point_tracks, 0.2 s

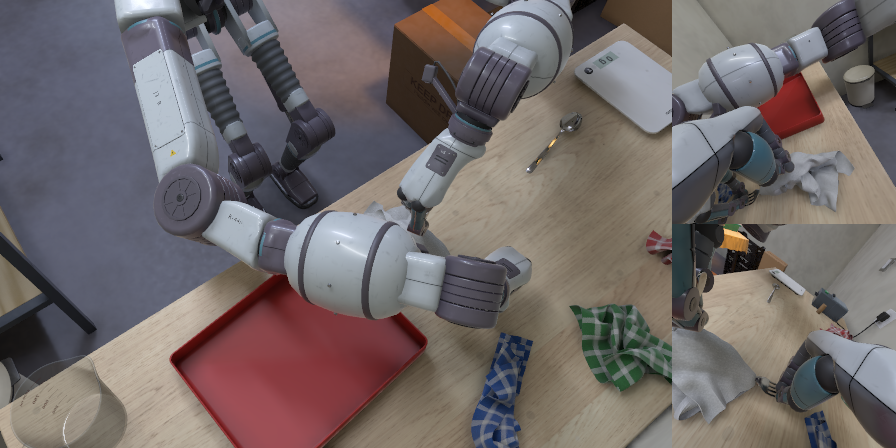R 256 123 990, 1 51 86, 79 -53 30, 0, tips 21 48 154, 28 59 152, 7 53 147. L 138 -19 980, 0 50 87, 59 -70 40, 0, tips 15 -61 148, 30 -52 151, 4 -67 156. Base. Camera 1790, 0 -50 -87
0: (502.2, 263.8, 0.886)
1: (481.4, 298.6, 0.987)
2: (489.9, 291.9, 0.993)
3: (0.021, 0.048, 0.154)
4: (0.028, 0.059, 0.152)
5: (0.007, 0.053, 0.147)
10: (426.6, 170.9, 0.876)
11: (420.2, 207.9, 0.984)
12: (413.9, 216.1, 0.976)
13: (0.015, -0.061, 0.148)
14: (0.030, -0.052, 0.151)
15: (0.004, -0.067, 0.156)
base: (0.000, 0.000, 0.000)

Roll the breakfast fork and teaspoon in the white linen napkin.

0: (500.3, 276.4, 0.907)
1: (479.4, 308.9, 1.008)
2: (487.6, 302.3, 1.014)
3: (0.026, 0.084, 0.137)
4: (0.029, 0.043, 0.145)
5: (0.007, 0.055, 0.150)
10: (426.4, 173.0, 0.877)
11: (420.3, 209.7, 0.985)
12: (413.5, 218.1, 0.977)
13: (0.024, -0.081, 0.139)
14: (0.028, -0.038, 0.144)
15: (0.007, -0.051, 0.148)
